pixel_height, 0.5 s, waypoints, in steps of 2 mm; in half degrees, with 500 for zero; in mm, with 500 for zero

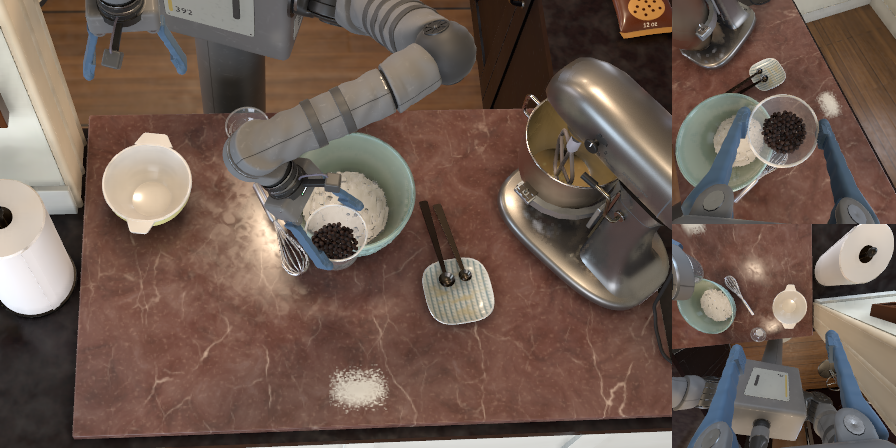R -230 1362 866, 0 100 0, -99 0 -11, 124. L 95 1609 703, 56 80 -19, -43 10 -90, 103. Camera 2782, 5 91 41, 100 -6 0

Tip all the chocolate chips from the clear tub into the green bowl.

R134064710500500500500 L312297557499499504495
